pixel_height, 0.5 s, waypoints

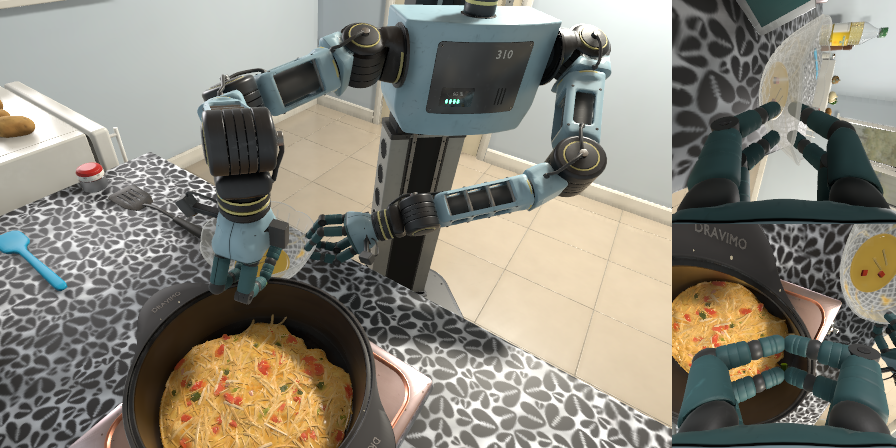R -98 423 382, -4 100 3, 30 -2 95, 0, tips 19 -6 108, 19 7 108, -19 7 108, -19 -7 108. L -21 561 618, -91 41 2, -41 -91 1, 7, tips 19 12 130, 19 -11 130, -19 -11 130, -19 12 131. Camera 635, 3 63 77, 100 -4 0

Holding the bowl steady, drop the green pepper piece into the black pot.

R260345162497500495500t500501499i500499499m500498499r500502499 L313244074500500501493t500493498i500511496m500511495r500488495
